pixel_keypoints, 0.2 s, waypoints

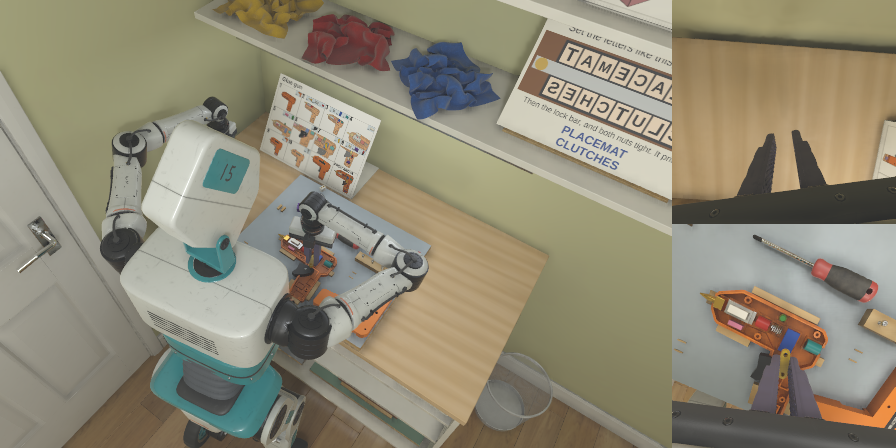R -72 109 1508, -4 60 80, 96 26 -14, 13. L -381 -195 1707, -4 60 80, 37 -73 57, 25. Base. Camera 1342, 4 -61 -79

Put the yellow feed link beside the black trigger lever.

R476520504472552503480555504 B500500500
